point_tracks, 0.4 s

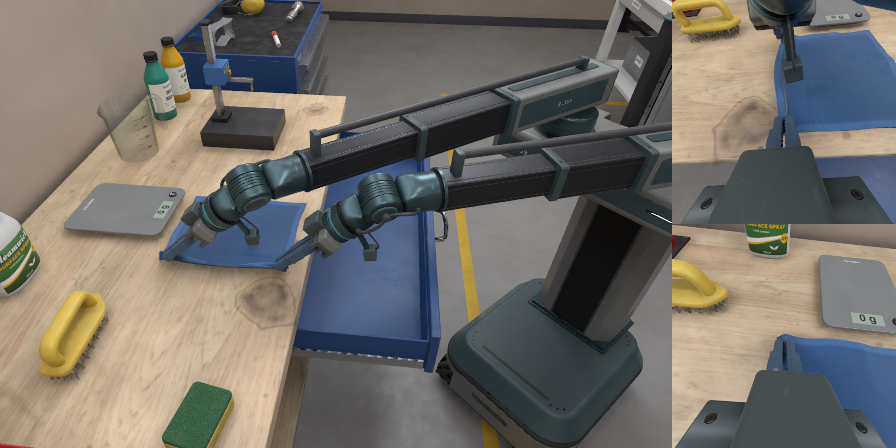R -322 56 913, -73 49 48, 8 -63 77, 4. L -102 72 890, -73 48 48, 9 -64 76, 3. Camera 1568, 0 -76 -65
0: (206.5, 221.3, 0.856)
1: (167.6, 256.0, 0.904)
2: (172.0, 247.7, 0.923)
10: (326.9, 231.1, 0.832)
11: (282.2, 256.7, 0.899)
12: (280.1, 265.3, 0.882)

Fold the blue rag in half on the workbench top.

0: (209.7, 217.6, 0.858)
1: (168.0, 251.2, 0.902)
2: (171.5, 244.5, 0.918)
10: (329.4, 228.0, 0.835)
11: (282.0, 253.4, 0.896)
12: (280.2, 260.7, 0.881)
